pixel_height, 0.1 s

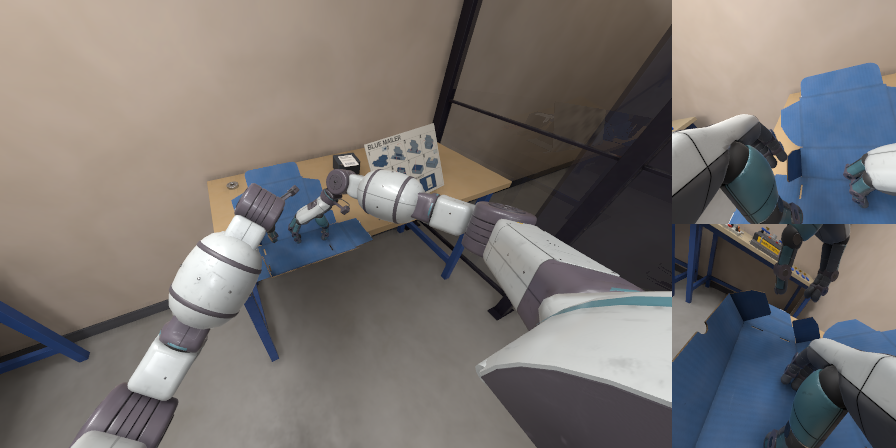R -94 642 644, -1 100 1, -100 -1 -9, 75, tips 22 10 153, 30 105 155, 6 106 155. L -230 522 550, 7 97 24, 81 9 -58, 68, tips 22 -14 153, 29 -102 155, 6 -102 154. Base. Head -25 42. Camera 665, 0 67 75, 100 0 0

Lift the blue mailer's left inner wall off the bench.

R311240003499499499503t498499500i500501500m500504502 L246238145506494523517t500509500i500491500m500491500 B500500500
